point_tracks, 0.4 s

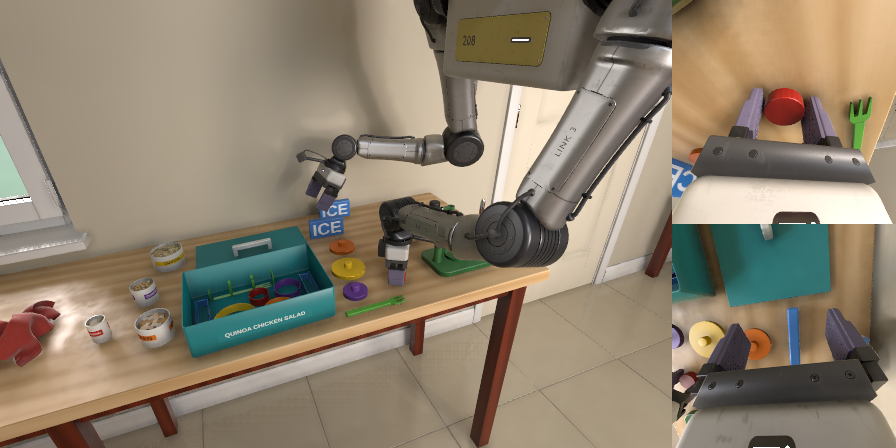R -55 -74 1079, -46 85 26, -36 -45 82, 94. L 158 129 932, 5 88 46, -23 46 -86, 49. Base. Camera 568, -5 -88 -46
0: (335.1, 162.5, 1.048)
1: (322.8, 205.9, 1.032)
2: (310.8, 191.1, 1.125)
10: (397.5, 232.4, 0.877)
11: (395.0, 280.9, 0.902)
12: (397.2, 265.3, 0.962)
base: (0.000, 0.000, 0.000)

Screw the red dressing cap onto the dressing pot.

0: (335.1, 162.6, 1.048)
1: (322.8, 205.9, 1.032)
2: (310.8, 191.1, 1.125)
10: (397.5, 230.6, 0.874)
11: (395.3, 277.5, 0.907)
12: (397.0, 265.3, 0.953)
